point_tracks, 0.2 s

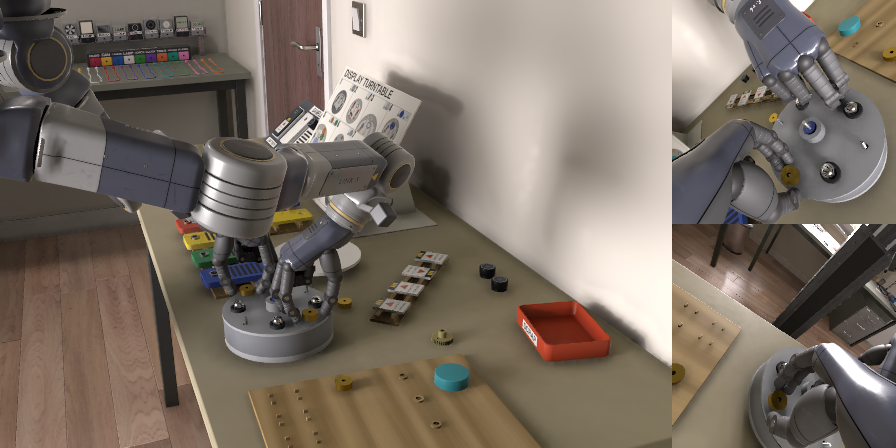R -37 124 1148, 2 93 36, -98 10 -20, 27, tips 15 26 124, 24 68 125, 7 68 125, -10 40 66, -21 39 60. L -139 95 1229, 2 93 36, -98 10 -20, 27, tips 15 -26 124, 23 -68 125, 6 -68 125, -10 -40 66, -22 -39 60. Base. Camera 596, -2 -93 -36
0: (306.3, 231.4, 1.105)
1: (325.2, 306.5, 1.153)
2: (293.0, 310.5, 1.143)
3: (0.015, 0.026, 0.124)
4: (0.024, 0.068, 0.125)
5: (0.007, 0.068, 0.125)
6: (-0.010, 0.040, 0.066)
7: (-0.021, 0.039, 0.060)
10: (240.2, 211.8, 1.185)
11: (229.8, 286.2, 1.224)
12: (260.2, 282.8, 1.233)
13: (0.015, -0.026, 0.124)
14: (0.023, -0.068, 0.125)
15: (0.006, -0.068, 0.125)
16: (-0.010, -0.040, 0.066)
17: (-0.022, -0.039, 0.060)
base: (0.000, 0.000, 0.000)

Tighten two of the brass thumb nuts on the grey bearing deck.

0: (306.4, 231.6, 1.104)
1: (325.3, 306.6, 1.153)
2: (293.0, 310.6, 1.143)
5: (0.007, 0.067, 0.125)
7: (-0.022, 0.039, 0.059)
10: (240.7, 212.2, 1.185)
11: (230.2, 286.6, 1.224)
12: (260.9, 283.1, 1.233)
15: (0.006, -0.068, 0.126)
17: (-0.021, -0.039, 0.060)
